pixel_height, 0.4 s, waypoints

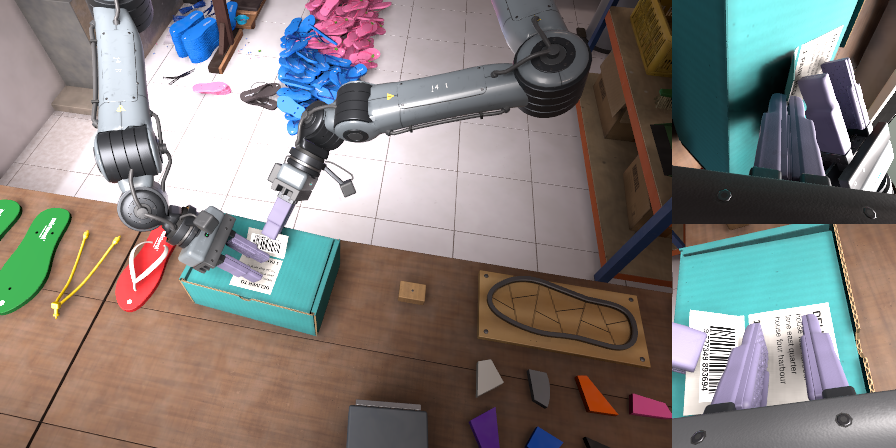R -141 688 381, 75 64 -16, -24 4 -97, 28. L -118 679 449, -46 61 -65, -17 -77 -61, 0. Base. Camera 804, 0 83 56, 100 0 0

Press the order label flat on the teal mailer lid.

R256265112500500501500 L272231120501500499516 B500500500
